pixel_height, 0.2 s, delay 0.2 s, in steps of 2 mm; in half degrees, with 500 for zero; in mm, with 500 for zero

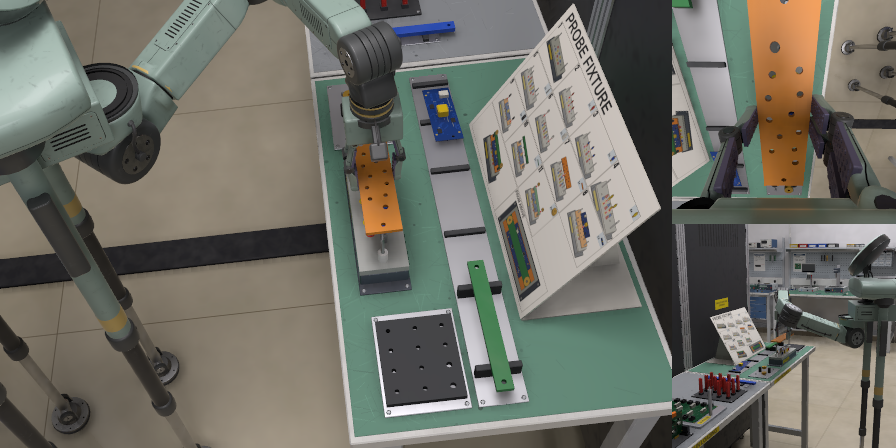R 3 973 813, 1 100 0, -100 1 -10, 55. Camera 1918, -5 81 59, 100 6 0

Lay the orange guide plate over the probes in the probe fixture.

R373174469500500501490
